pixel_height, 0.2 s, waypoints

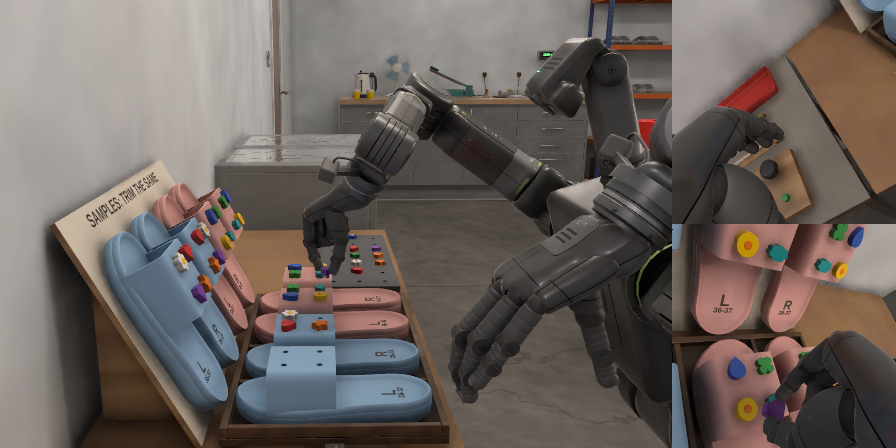R -16 308 988, 0 100 0, -74 0 67, 6, tips 15 32 124, 16 62 125, 7 44 65, -10 42 58, -22 41 53. L 162 247 492, 0 100 0, 100 0 2, 96, tips 15 12 123, 21 -106 124, 4 -106 125, -13 -107 122, -28 -104 102. Base. Camera 432, 0 24 97, 100 0 0

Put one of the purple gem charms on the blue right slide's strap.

R321278117499501500494t501505498i501494499m500500501r500500500l501500501 L534373185 B500500500
